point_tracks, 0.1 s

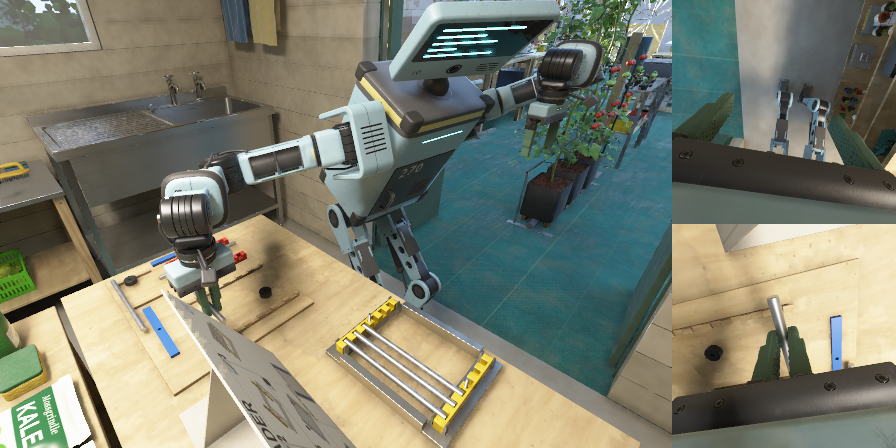R -246 164 695, 1 86 51, -72 37 -59, 11. L 548 -208 955, 2 86 52, -81 32 -50, 110. Base. Camera 597, -2 -86 -51
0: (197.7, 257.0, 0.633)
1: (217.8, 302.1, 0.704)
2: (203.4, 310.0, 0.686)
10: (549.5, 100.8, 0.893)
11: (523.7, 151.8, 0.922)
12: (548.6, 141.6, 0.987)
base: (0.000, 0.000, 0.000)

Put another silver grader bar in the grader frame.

0: (231.9, 247.5, 0.653)
1: (246.3, 293.4, 0.721)
2: (237.8, 298.3, 0.709)
10: (549.5, 100.4, 0.892)
11: (523.7, 151.5, 0.922)
12: (548.7, 141.3, 0.986)
